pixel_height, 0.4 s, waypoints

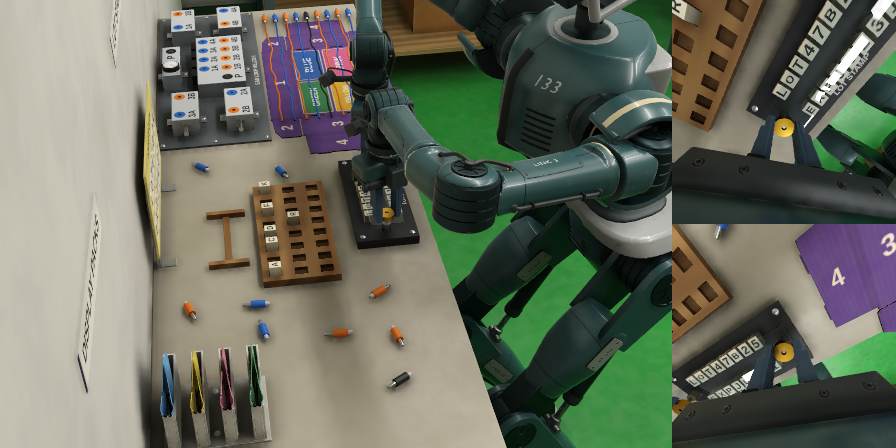R 43 1026 1516, -1 100 0, 20 0 98, 25. L 71 1024 1318, 2 100 -2, 89 -1 45, 25. Base. Camera 1083, -1 62 78, 100 2 0

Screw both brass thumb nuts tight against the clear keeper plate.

R367148058500500500515 L386210059500503500515 B500500500
